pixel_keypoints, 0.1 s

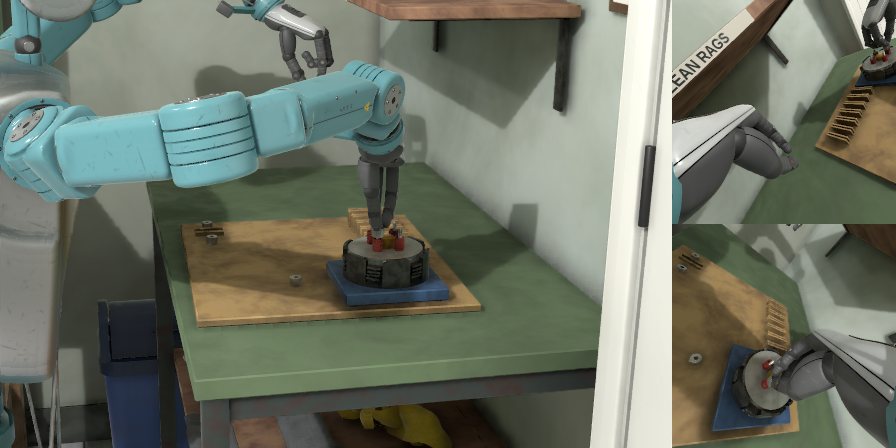R 59 -6 1542, -1 96 28, 31 -27 91, 0, tips 16 40 123, 23 54 124, 6 54 123. L -42 -244 1914, 16 96 24, -95 8 31, 1, tips 16 -35 124, 16 -59 125, 7 -43 74. Base. Camera 561, 1 -96 -29

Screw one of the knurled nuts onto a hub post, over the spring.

R543372501536501502545496500t501508497i499498499m500499500 L463181500468288500482285500t500501500i500500500m500500500 B500500500
